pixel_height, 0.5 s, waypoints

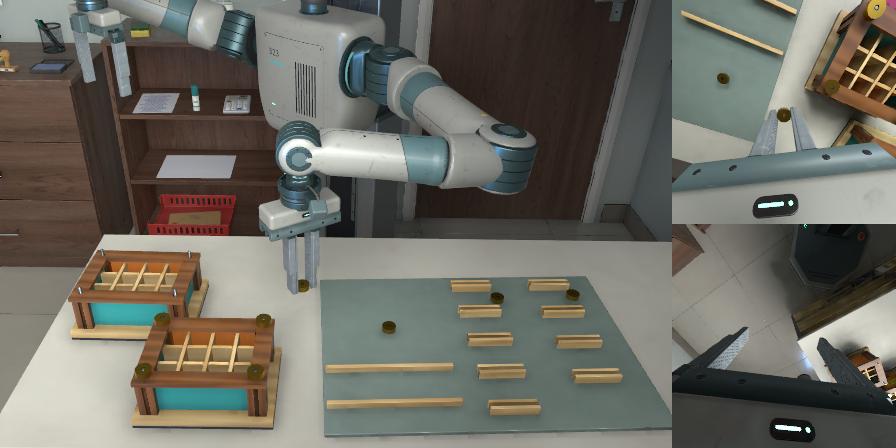R -509 491 1390, 0 100 0, 77 0 -63, 128. L -52 679 904, 0 100 0, -86 0 -51, 24. Base. Camera 801, 1 52 85, 100 -1 0

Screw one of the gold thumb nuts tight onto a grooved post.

R106082310 L176284140500492500476 B500500500
